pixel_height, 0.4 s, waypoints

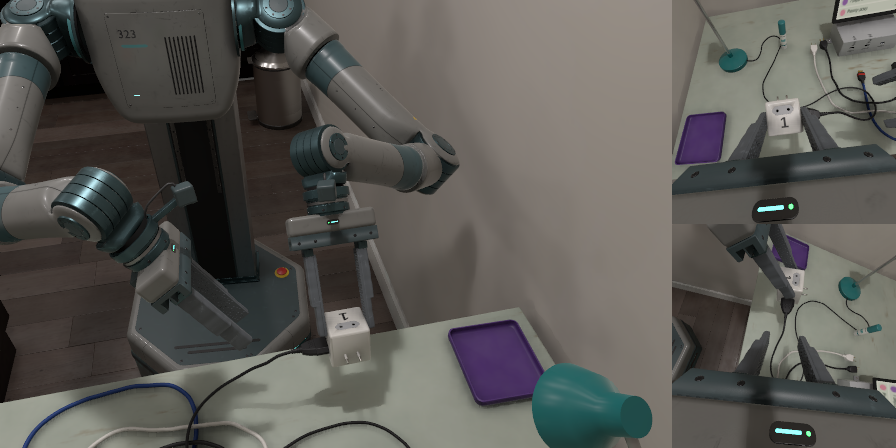R -135 631 515, 58 81 -4, 22 -21 -95, 52. L 16 663 545, 15 74 -65, -97 0 -23, 60. Camera 811, 0 65 76, 100 0 0

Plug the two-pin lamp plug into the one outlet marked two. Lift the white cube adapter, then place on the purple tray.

R234324181500500500500 L434333127512493501490
